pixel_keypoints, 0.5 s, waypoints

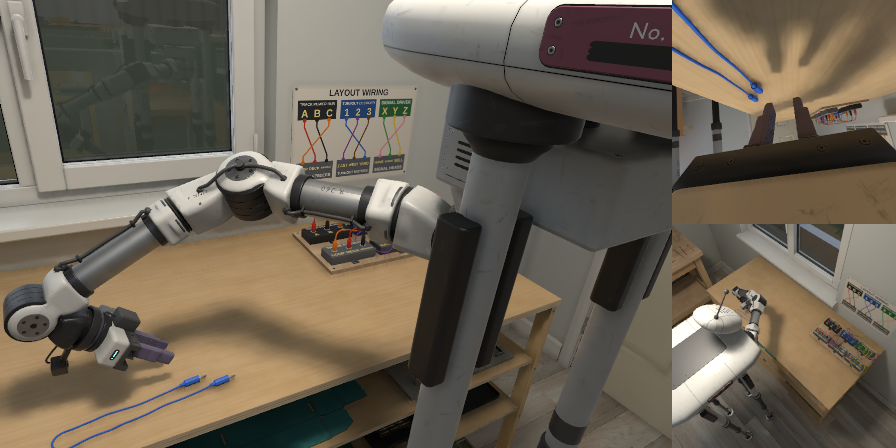R -309 226 799, 58 44 68, -58 -37 73, 26. Base. Camera 616, 7 -91 -41

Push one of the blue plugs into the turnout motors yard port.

R290699499355735499346712499 B500500500
